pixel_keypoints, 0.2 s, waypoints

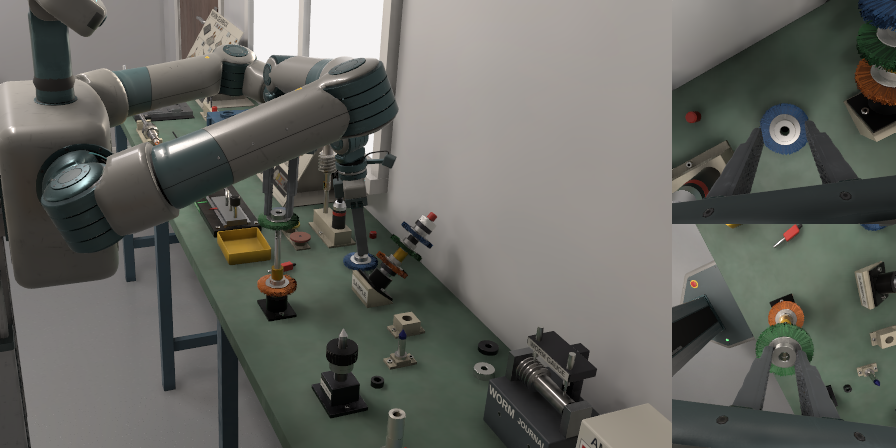R -111 -28 1580, -7 96 26, 99 10 -10, 31. L 58 42 1852, 13 89 43, 3 43 -90, 56. Base. Camera 1730, 5 -90 -43

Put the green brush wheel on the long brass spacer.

R446391502437481501447483503 L518455500526537500524515500 B500500500
